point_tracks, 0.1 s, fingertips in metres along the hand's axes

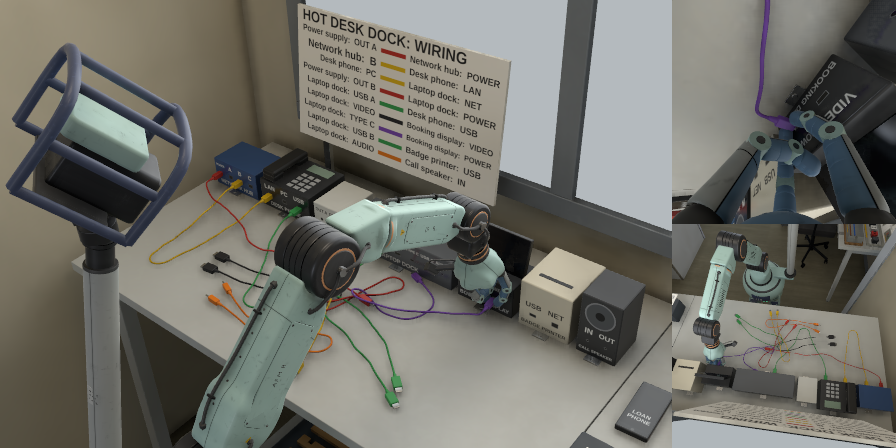R 302 153 1711, 30 66 69, 60 -69 39, 23, tips 0 28 102, 12 9 150, -12 9 149. Base. Camera 1179, -7 -81 -58
0: (476.0, 262.2, 1.629)
1: (481.9, 308.1, 1.703)
2: (493.4, 292.3, 1.720)
3 thumb: (0.000, 0.028, 0.102)
4 index: (0.012, 0.009, 0.150)
5 middle: (-0.012, 0.009, 0.149)
base: (0.000, 0.000, 0.000)

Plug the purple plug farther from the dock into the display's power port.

0: (476.5, 260.5, 1.633)
1: (482.5, 306.7, 1.706)
2: (495.1, 290.6, 1.723)
4 index: (-0.008, 0.016, 0.141)
5 middle: (0.007, 0.013, 0.141)
